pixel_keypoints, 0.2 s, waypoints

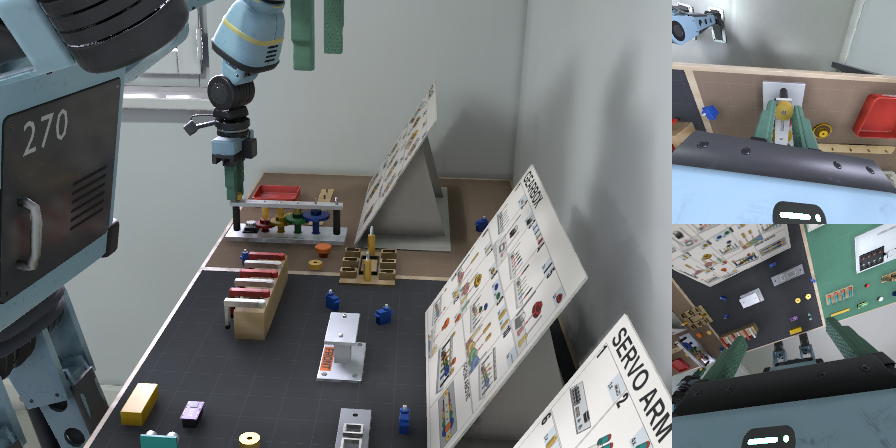R -17 -185 845, 0 94 35, -24 34 -91, 110. L -206 -66 1622, -1 93 36, 26 -34 90, 23. Base. Camera 600, 0 -94 -35

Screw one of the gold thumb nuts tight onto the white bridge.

R483103501 L398364500405444503395456497 B500500500
